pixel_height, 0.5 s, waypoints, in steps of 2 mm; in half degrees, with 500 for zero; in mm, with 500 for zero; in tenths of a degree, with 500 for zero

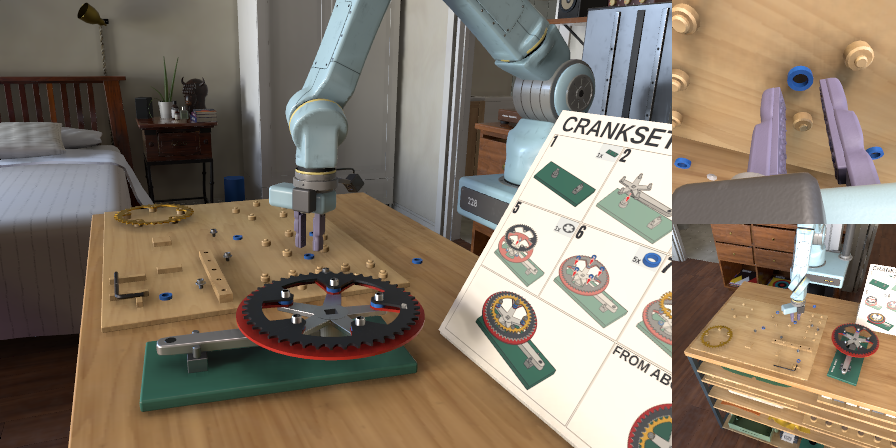R -31 290 861, -1 100 -1, -86 -1 50, 22. Base. Camera 1156, 0 29 96, 100 -1 0

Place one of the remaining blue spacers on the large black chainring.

R313250426501500499490 B500500500
